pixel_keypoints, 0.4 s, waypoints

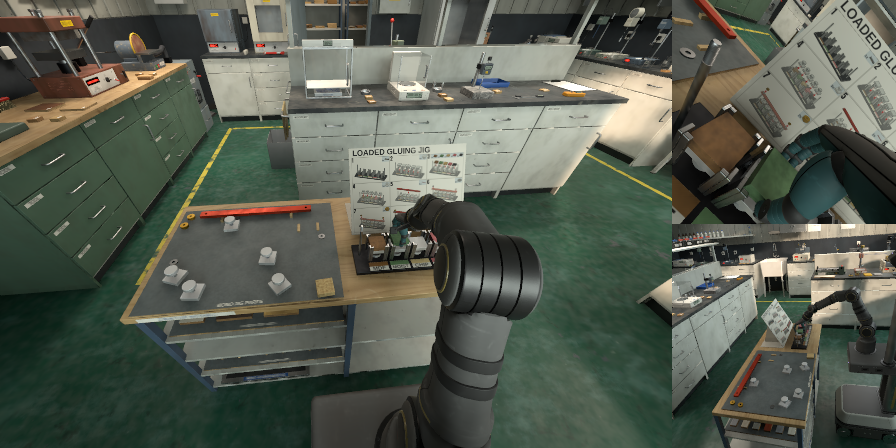R 196 41 772, 0 75 66, -10 -66 74, 45, tips 13 10 104, 17 68 105, 3 68 105. Base. Camera 632, 0 -75 -67

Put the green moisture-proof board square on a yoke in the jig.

R567479515562532521558514506t501515498i501491499m501494499 B500500500
